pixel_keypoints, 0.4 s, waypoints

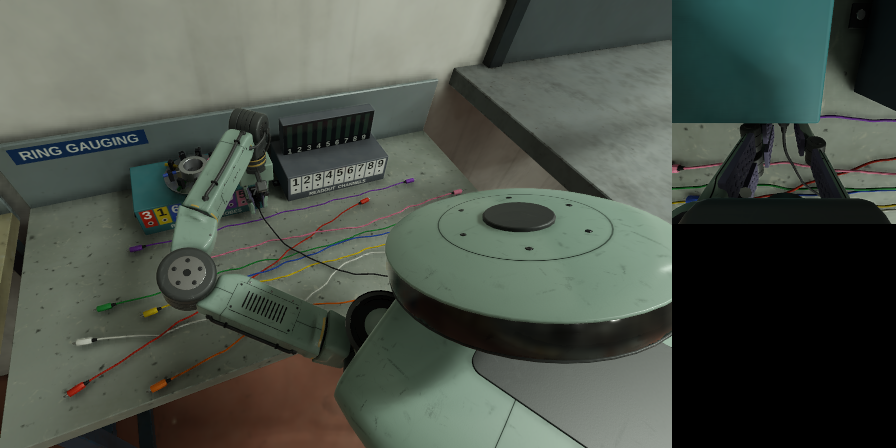R -213 -59 995, -9 64 76, 92 -24 31, 23. Base. Camera 792, 8 -64 -76

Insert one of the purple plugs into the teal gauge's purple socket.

R406412446404468450419460454 B500500500
